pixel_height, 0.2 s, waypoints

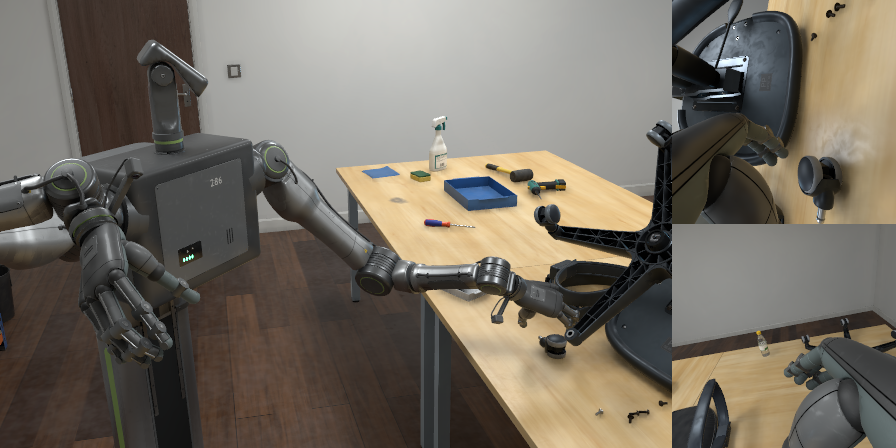R -229 419 843, 71 70 -7, -10 1 -99, 114, tips 18 -13 147, 25 124 148, 5 125 149, -15 125 145, -33 123 122. L 512 875 1644, 25 79 56, -94 6 33, 96, tips 18 1 148, 29 -112 149, 8 -113 149, -12 -48 79, -25 -47 71. Camera 963, -1 33 94, 100 4 0

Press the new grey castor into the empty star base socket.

R174316544500500500500 L549324087496477503499t500500500i500500500m500500500r500500500l500500500
